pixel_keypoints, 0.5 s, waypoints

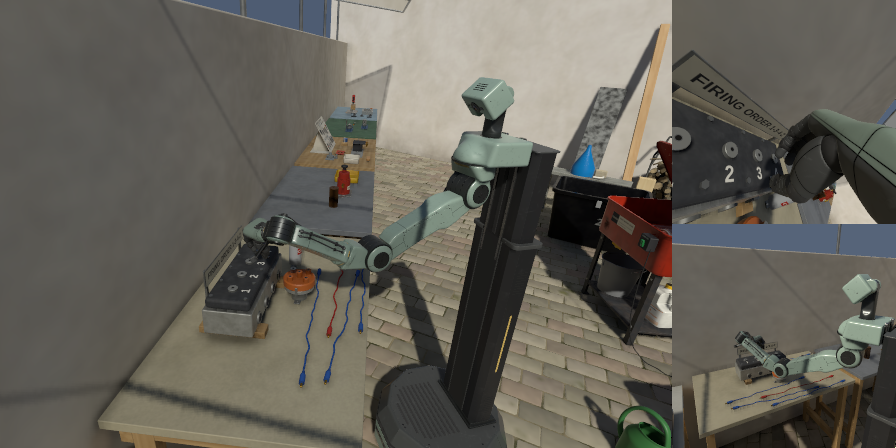R -253 87 1321, 0 57 82, -69 -59 41, 26, tips 20 33 149, 31 79 150, 8 79 150, -14 48 80. Base. Camera 870, 4 -91 -40

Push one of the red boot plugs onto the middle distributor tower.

R468553517475599494460592490t500500500i500500500m500500500r500500501 B500500500
